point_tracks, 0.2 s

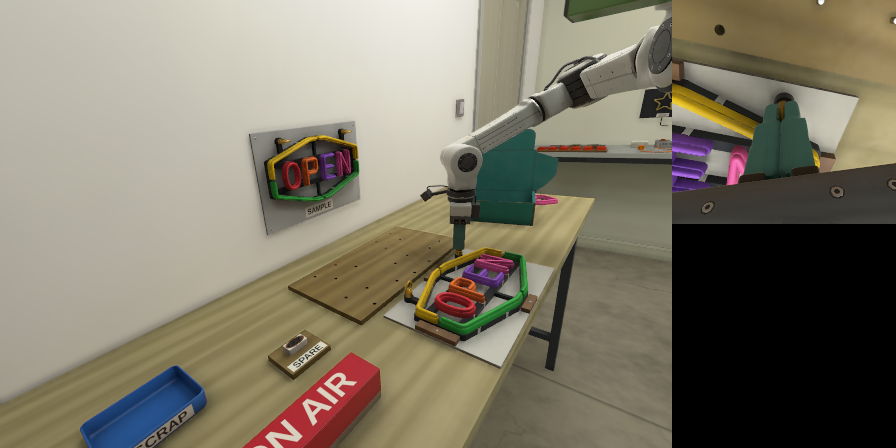R 332 53 839, 9 94 33, 35 -34 87, 4. Base. Camera 396, -9 -94 -33
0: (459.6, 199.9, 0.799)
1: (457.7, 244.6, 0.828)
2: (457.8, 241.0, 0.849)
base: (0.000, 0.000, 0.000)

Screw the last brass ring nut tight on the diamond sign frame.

0: (459.6, 200.0, 0.800)
1: (455.7, 243.9, 0.834)
2: (459.9, 241.6, 0.845)
